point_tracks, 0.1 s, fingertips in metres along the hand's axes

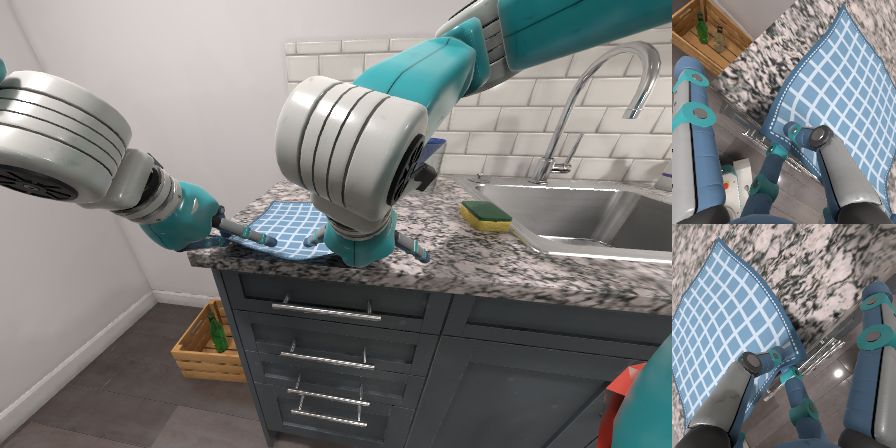R 39 39 331, 14 39 91, -18 91 -36, 0, tips 0 -7 125, 86 0 117, 0 4 127, -84 0 118. L -182 24 360, 10 39 92, 11 -92 38, 0, tips 0 9 125, 87 0 116, 0 -2 126, -84 0 118. Camera 226, 0 -89 -46
0: (357.8, 214.7, 0.222)
1: (362.5, 242.7, 0.335)
2: (360.7, 255.6, 0.327)
3 thumb: (0.000, -0.007, 0.125)
4 index: (0.086, 0.000, 0.117)
5 middle: (0.000, 0.004, 0.127)
6 ring: (-0.084, 0.000, 0.118)
10: (161.1, 202.5, 0.250)
11: (223.4, 231.8, 0.364)
12: (219.7, 243.6, 0.356)
13 thumb: (0.000, 0.009, 0.125)
14 index: (0.087, 0.000, 0.116)
15 middle: (0.000, -0.002, 0.126)
16 ring: (-0.084, 0.000, 0.118)

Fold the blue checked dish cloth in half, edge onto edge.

0: (358.8, 200.3, 0.217)
1: (363.2, 233.6, 0.329)
2: (361.4, 246.5, 0.322)
3 thumb: (0.000, 0.024, 0.100)
4 index: (0.080, 0.000, 0.120)
5 middle: (0.000, -0.042, 0.085)
6 ring: (-0.085, 0.000, 0.117)
10: (158.6, 189.3, 0.246)
11: (222.5, 223.1, 0.360)
12: (218.6, 234.9, 0.352)
13 thumb: (0.000, -0.021, 0.101)
14 index: (0.084, 0.000, 0.118)
15 middle: (0.000, 0.042, 0.085)
16 ring: (-0.085, 0.000, 0.117)
